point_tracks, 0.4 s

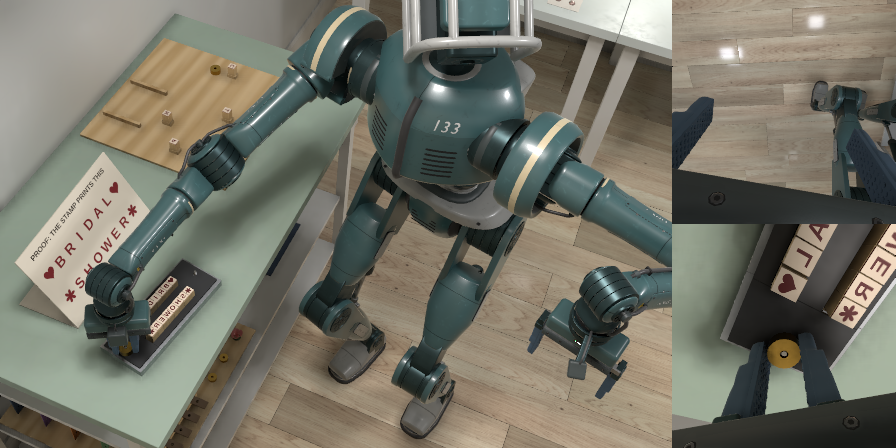R -396 230 1591, -6 61 79, 99 -7 13, 25. L 359 222 1311, -5 61 79, -78 -52 35, 110. Base. Camera 1456, 5 -61 -79
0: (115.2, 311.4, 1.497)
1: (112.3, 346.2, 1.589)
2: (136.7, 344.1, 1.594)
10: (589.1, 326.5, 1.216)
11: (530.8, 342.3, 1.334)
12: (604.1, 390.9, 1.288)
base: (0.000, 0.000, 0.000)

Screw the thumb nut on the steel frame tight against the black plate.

0: (115.2, 311.6, 1.496)
1: (115.9, 345.1, 1.590)
2: (133.2, 345.3, 1.592)
